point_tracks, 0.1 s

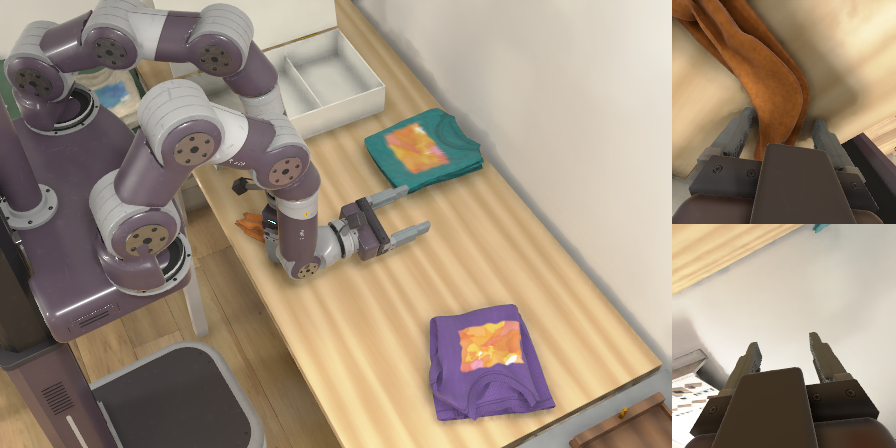R 135 -25 1483, 89 -36 29, -45 -81 38, 70. L -96 29 1648, 0 63 78, -44 70 -56, 86. Base. Camera 1313, 0 -63 -78
0: (351.3, 233.3, 1.448)
1: (423.0, 229.5, 1.465)
2: (398.7, 189.2, 1.500)
10: (283.8, 198.5, 1.554)
11: (273.5, 257.1, 1.618)
12: (299.0, 219.3, 1.678)
base: (0.000, 0.000, 0.000)

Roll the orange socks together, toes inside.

0: (351.4, 233.3, 1.448)
1: (423.1, 229.5, 1.465)
2: (398.7, 189.3, 1.500)
10: (283.4, 198.5, 1.555)
11: (274.8, 255.2, 1.622)
12: (297.9, 220.9, 1.676)
